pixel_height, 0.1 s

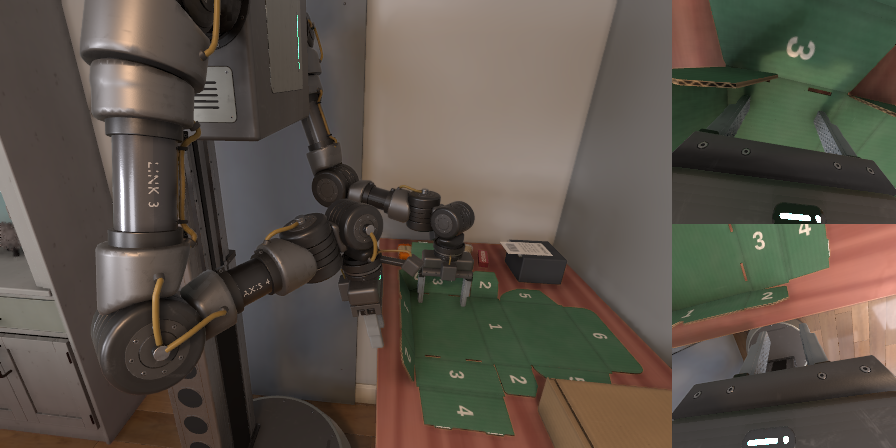R 74 414 505, 23 97 -3, -14 0 -99, 42. L 259 499 726, 0 100 0, 99 0 -15, 90. Base. Camera 513, 0 38 92, 100 0 0

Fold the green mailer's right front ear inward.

R377348066504500501504 L440302001500500500500 B500500500
